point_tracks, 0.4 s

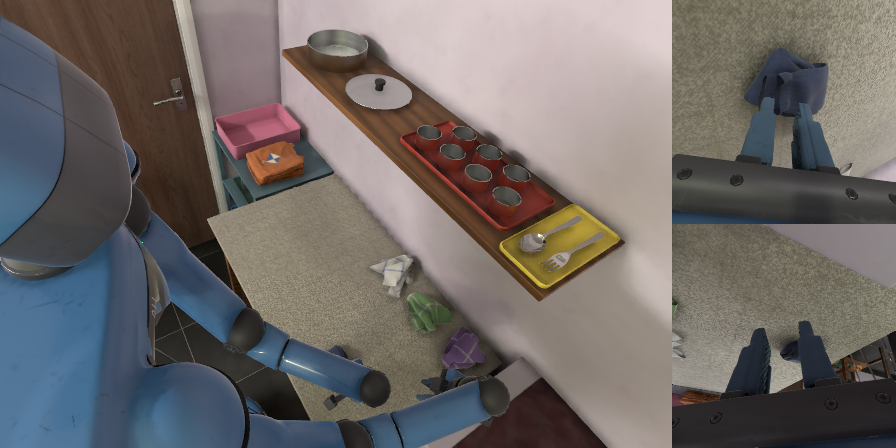R 231 431 995, -41 33 85, -43 76 -50, 29. L 25 415 1068, -26 22 94, -32 -94 13, 21. Base. Camera 1147, 7 -66 -75
0: (456.2, 392.3, 0.893)
1: (427.7, 381.0, 1.007)
2: (421.7, 399.6, 0.983)
10: (358.1, 380.0, 0.956)
11: (341.8, 366.0, 1.071)
12: (346.6, 380.5, 1.066)
base: (0.000, 0.000, 0.000)

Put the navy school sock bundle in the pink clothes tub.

0: (456.1, 392.3, 0.893)
1: (427.6, 381.0, 1.007)
2: (421.6, 399.6, 0.983)
10: (354.4, 359.1, 0.957)
11: (340.5, 353.7, 1.073)
12: (347.9, 374.3, 1.053)
